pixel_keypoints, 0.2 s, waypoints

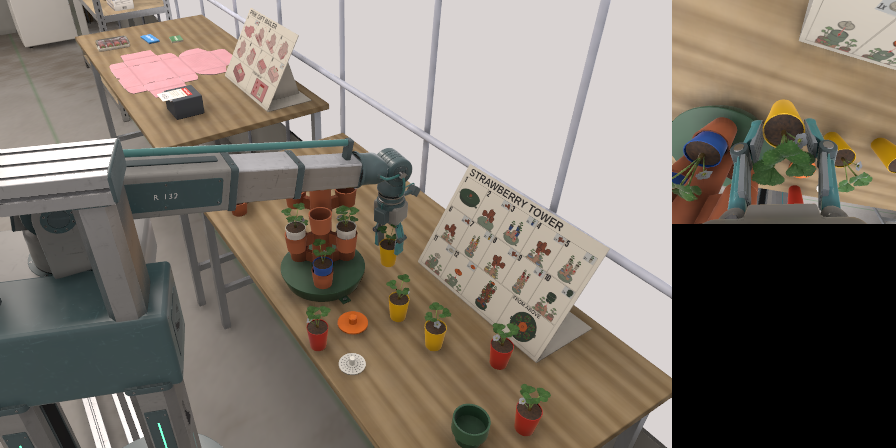R 135 51 1475, 2 80 59, 75 38 -54, 48. Base. Camera 1729, -2 -81 -59

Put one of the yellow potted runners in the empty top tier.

R561436470550489471569503472 B500500500
